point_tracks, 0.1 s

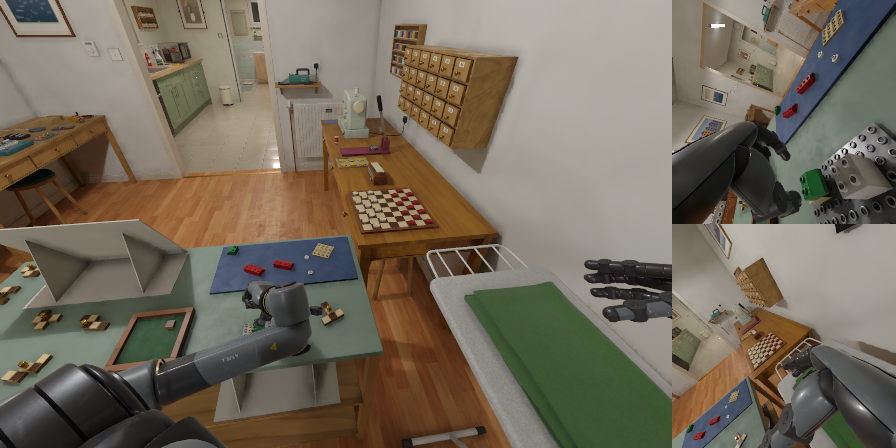R 366 90 356, -78 13 62, 57 -27 78, 96, tips 17 -13 122, 29 106 124, 6 107 125, -18 107 121. L -211 233 690, -49 74 46, 36 65 -67, 26, tips 16 -17 123, 26 -76 125, 6 -43 71, -13 -41 62. Camera 683, 0 -80 -60
0: (763.1, 292.1, 0.282)
1: (616.6, 312.2, 0.311)
2: (596.6, 271.3, 0.401)
3: (0.017, -0.013, 0.122)
4: (0.029, 0.106, 0.124)
5: (0.006, 0.107, 0.125)
6: (-0.018, 0.107, 0.121)
10: (271.8, 282.5, 0.635)
11: (256.0, 319.5, 0.675)
12: (253.2, 304.1, 0.706)
13: (0.016, -0.017, 0.123)
14: (0.026, -0.076, 0.125)
15: (0.006, -0.043, 0.071)
16: (-0.013, -0.041, 0.062)

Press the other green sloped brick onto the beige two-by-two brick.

0: (762.2, 292.0, 0.282)
1: (615.9, 312.0, 0.311)
2: (596.1, 271.3, 0.401)
10: (269.0, 265.8, 0.646)
11: (253.5, 303.0, 0.687)
12: (251.3, 287.6, 0.720)
13: (0.016, -0.015, 0.123)
14: (0.026, -0.077, 0.125)
15: (0.006, -0.044, 0.074)
16: (-0.013, -0.040, 0.067)
